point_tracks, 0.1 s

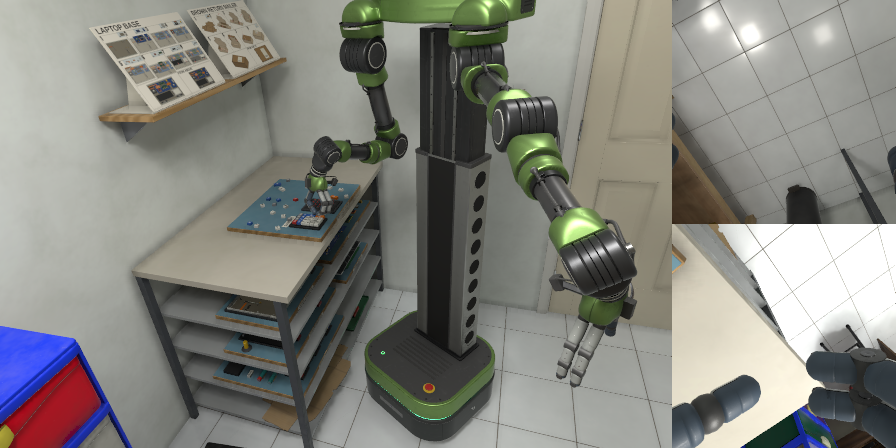R -63 -31 1581, 4 99 15, 61 10 -79, 25, tips 0 -22 129, 12 21 131, -12 21 131. L 440 219 769, 10 86 50, 77 -38 51, 126, tips 0 75 145, 12 -74 147, -12 -74 147. Base. Camera 906, -10 -86 -49
0: (315.7, 180.3, 1.563)
1: (313.5, 213.7, 1.599)
2: (320.8, 214.7, 1.564)
3: (0.000, -0.022, 0.129)
4: (0.012, 0.021, 0.131)
5: (-0.012, 0.021, 0.131)
10: (604.0, 295.5, 0.709)
11: (609.3, 328.6, 0.806)
12: (568.4, 373.2, 0.732)
13: (0.000, 0.075, 0.145)
14: (0.012, -0.074, 0.147)
15: (-0.012, -0.074, 0.147)
base: (0.000, 0.000, 0.000)

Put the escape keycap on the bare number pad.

0: (310.9, 186.6, 1.607)
1: (311.1, 217.7, 1.657)
2: (317.0, 219.8, 1.619)
10: (604.0, 295.9, 0.709)
11: (609.2, 328.9, 0.806)
12: (568.3, 373.6, 0.732)
